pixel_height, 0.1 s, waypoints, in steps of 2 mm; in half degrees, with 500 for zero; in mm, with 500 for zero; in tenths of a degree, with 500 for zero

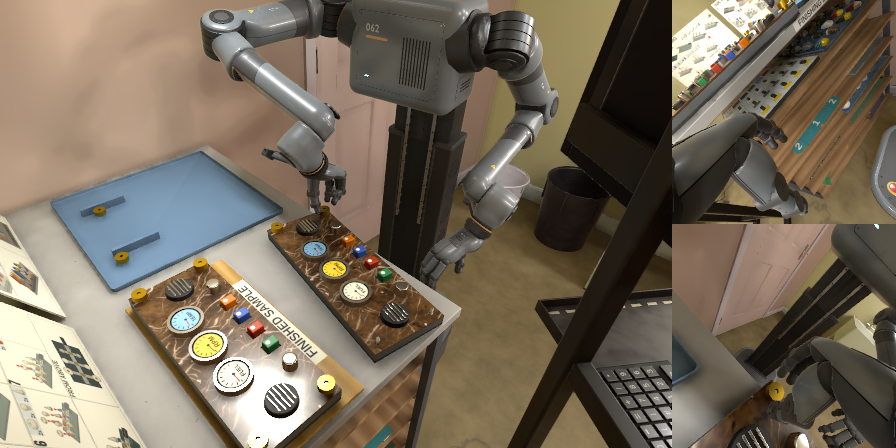R -19 591 873, 1 100 -1, 56 0 83, 34, tips 16 21 123, 26 72 124, 6 72 125, -13 40 67. L 274 751 802, 0 100 0, 91 0 41, 80, tips 17 2 123, 28 -94 124, 6 -95 125, -17 -96 121. Base. Camera 1533, 1 60 80, 100 -1 0

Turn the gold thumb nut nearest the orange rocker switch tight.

R324202471500426501499t501500500i500500500m500500500r500500498 L441273391500500500499t500500500i500500500m500501500r500500500 B500500500
